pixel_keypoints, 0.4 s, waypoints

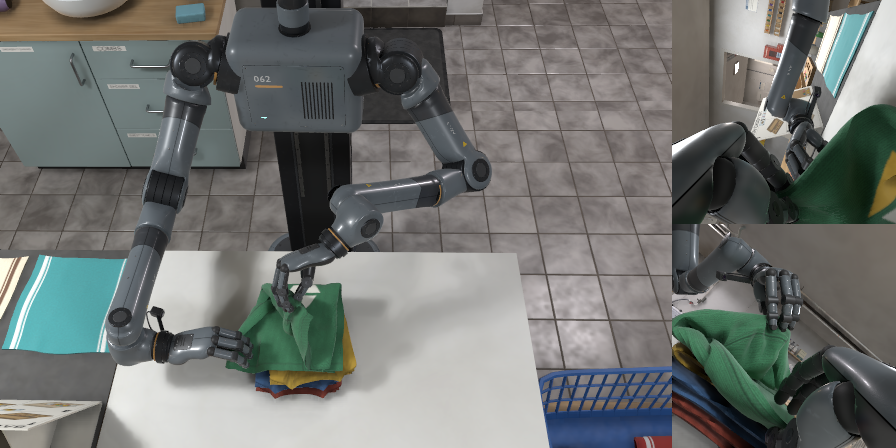R -203 267 1333, 75 44 50, 66 -42 -62, 24, tips 18 34 124, 26 74 125, 6 76 127, -15 73 123. L -94 156 1288, -21 96 18, 95 15 26, 0, tips 15 -37 124, 24 -51 125, 6 -52 126, -13 -48 121. Base. Camera 1284, -3 -60 -80

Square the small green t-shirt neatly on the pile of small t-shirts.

R350660499397693495403688504t500500500i498480496m500477492r501493497 L464529500t508460479i498525487m500514492r500500500 B500500500
